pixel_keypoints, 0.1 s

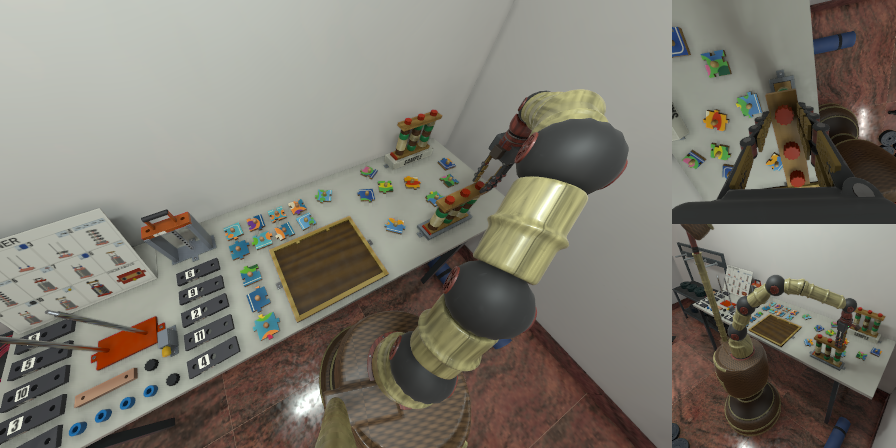R 543 -155 830, 0 56 83, 33 78 -53, 42. Base. Head -9 56. Camera 824, 0 -56 -83

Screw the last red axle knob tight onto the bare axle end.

R664397500640432490649441511
